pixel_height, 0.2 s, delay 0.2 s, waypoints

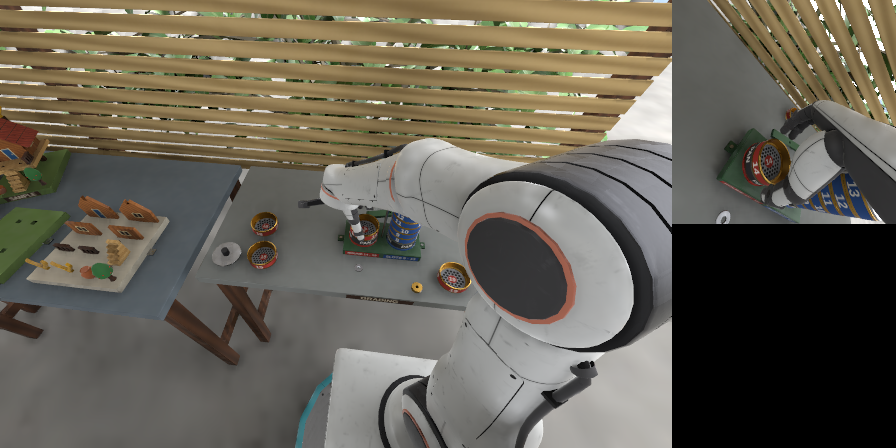R 81 621 529, 27 96 -3, 13 -1 99, 108, tips 22 1 177, 34 131 178, 9 131 178, -14 58 88, -31 57 81. Base. Camera 736, 0 77 63, 100 0 0

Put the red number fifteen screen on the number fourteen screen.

R332222115499516500501t500500500i500500500m500500500r500500504l501499503 B500500500
